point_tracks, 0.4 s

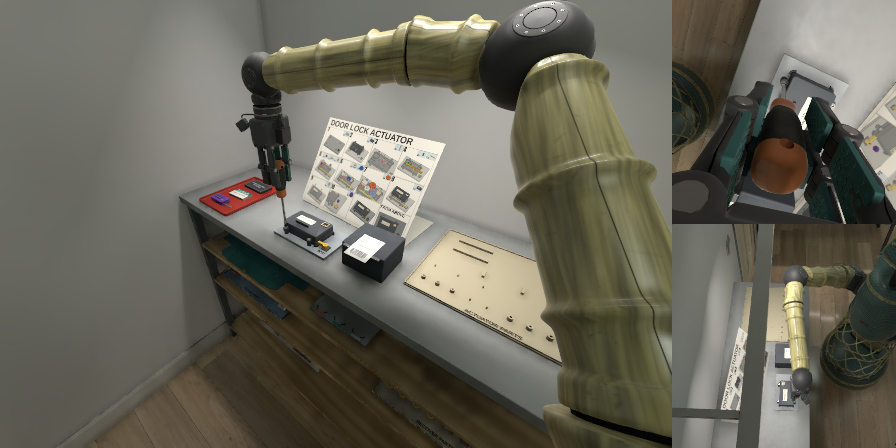R -153 -125 723, 1 83 56, 52 -49 70, 30. Base. Camera 490, 0 -83 -55
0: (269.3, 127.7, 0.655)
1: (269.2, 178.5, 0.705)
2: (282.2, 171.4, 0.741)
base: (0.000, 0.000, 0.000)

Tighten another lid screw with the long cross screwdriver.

0: (270.8, 128.4, 0.662)
1: (273.2, 175.4, 0.728)
2: (281.1, 175.0, 0.730)
